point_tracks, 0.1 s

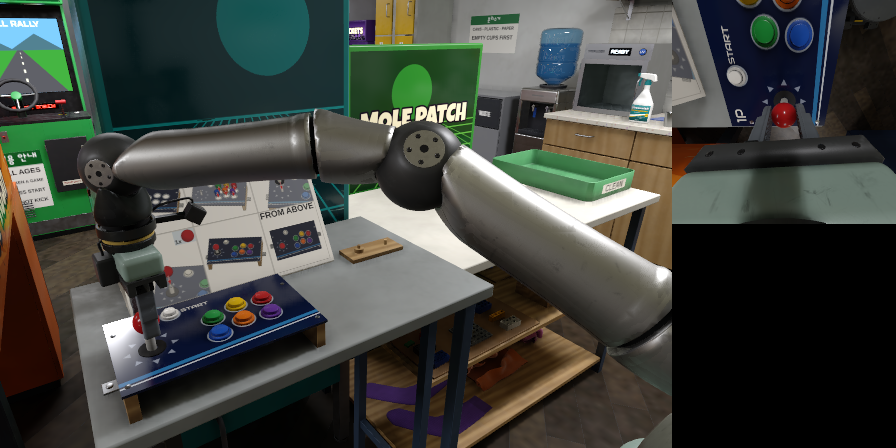R -264 136 619, 1 92 38, 60 30 -74, 33. Base. Camera 456, -1 -92 -38
0: (129.3, 242.4, 0.574)
1: (140.0, 312.1, 0.639)
2: (151.1, 329.7, 0.600)
base: (0.000, 0.000, 0.000)

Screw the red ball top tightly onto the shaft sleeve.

0: (129.9, 242.1, 0.574)
1: (149.2, 311.3, 0.641)
2: (142.4, 329.8, 0.600)
